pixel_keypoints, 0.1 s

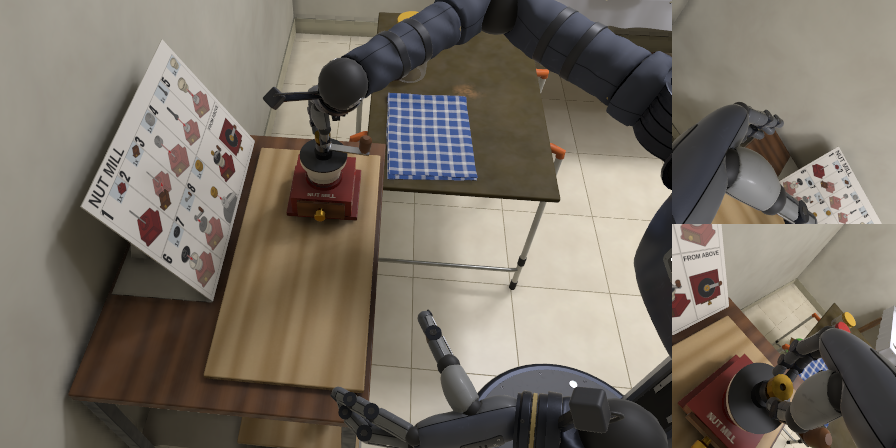R -26 -164 1021, 0 61 79, -20 -78 60, 23, tips 14 27 124, 23 64 125, 6 66 125, -10 42 56, -22 42 51. L 51 140 569, -60 -58 56, 75 -65 13, 96, tips 15 12 123, 21 -106 124, 4 -106 125, -13 -107 122, -28 -104 102. Base. Camera 900, -1 -61 -80

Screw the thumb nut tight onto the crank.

R483288500483374504487359495t502512497i499495499m500494497r500499501l500500500 L633842499589645499507760499 B500500500
